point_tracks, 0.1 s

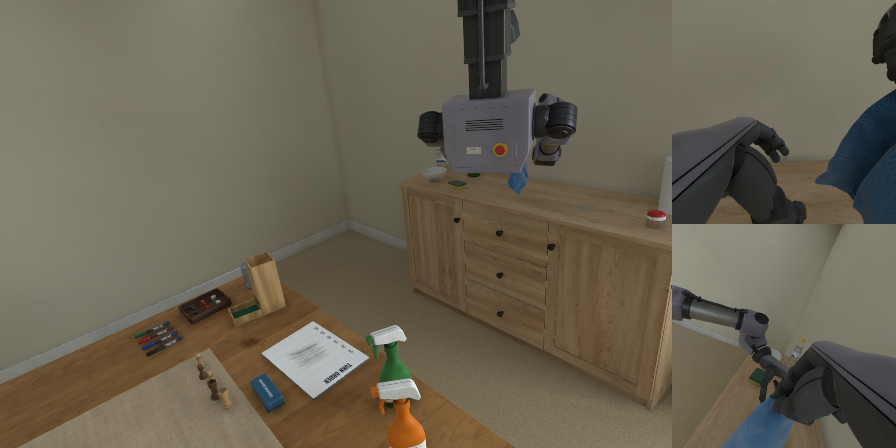R 905 -418 2098, -21 84 50, -46 -53 71, 0, tips 14 40 125, 21 51 126, 5 46 124, -12 43 56, -28 40 51. L 893 -334 2257, 71 69 -15, -67 59 -46, 61, tips 15 -9 124, 24 -85 125, 5 -85 125, -11 -40 66, -27 -38 60. Base. Camera 1737, -16 -91 -39
0: (529.5, 114.3, 2.039)
1: (520.5, 138.8, 2.091)
2: (517.3, 137.2, 2.105)
3: (0.014, 0.040, 0.125)
4: (0.021, 0.051, 0.126)
5: (0.005, 0.046, 0.124)
6: (-0.012, 0.043, 0.056)
7: (-0.028, 0.040, 0.051)
10: (486.4, 144.9, 2.276)
11: (500.0, 163.8, 2.239)
12: (507.3, 156.0, 2.276)
13: (0.015, -0.009, 0.124)
14: (0.024, -0.085, 0.125)
15: (0.005, -0.085, 0.125)
16: (-0.011, -0.040, 0.066)
17: (-0.027, -0.038, 0.060)
base: (0.000, 0.000, 0.000)

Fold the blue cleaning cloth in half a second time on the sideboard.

3: (0.019, 0.074, 0.108)
4: (0.019, 0.031, 0.117)
5: (0.005, 0.033, 0.116)
7: (-0.027, 0.040, 0.051)
10: (486.4, 145.0, 2.276)
11: (500.0, 163.9, 2.239)
12: (507.4, 156.0, 2.276)
15: (0.005, -0.084, 0.125)
